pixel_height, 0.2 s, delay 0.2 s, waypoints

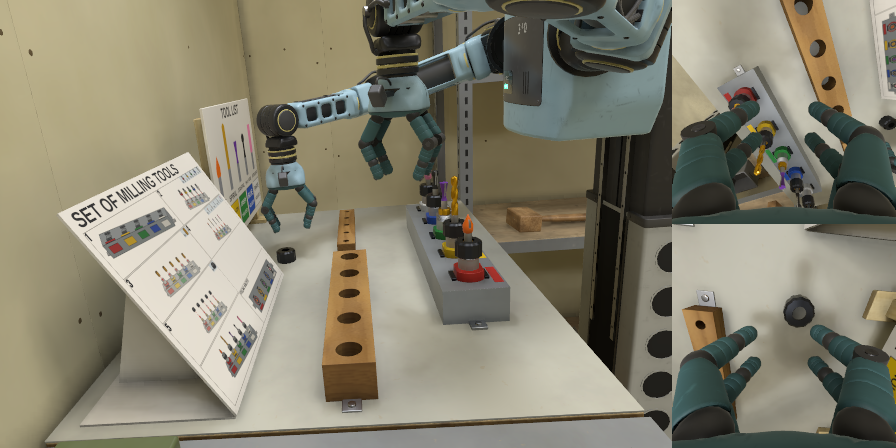R -124 296 1010, 2 100 0, -100 2 -7, 50, tips 18 -33 130, 19 33 131, -19 34 131, -19 -33 131. L 88 141 717, 0 100 0, -88 0 47, 46, tips 18 31 131, 19 -31 131, -19 -31 130, -19 31 131. Base. Camera 376, -3 29 96, 100 9 0

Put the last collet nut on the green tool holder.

R283237053501483502500t500500500i500500500m500500500r500500500 L401167235499501500500t500500500i500500500m500500500r500500500 B501499500
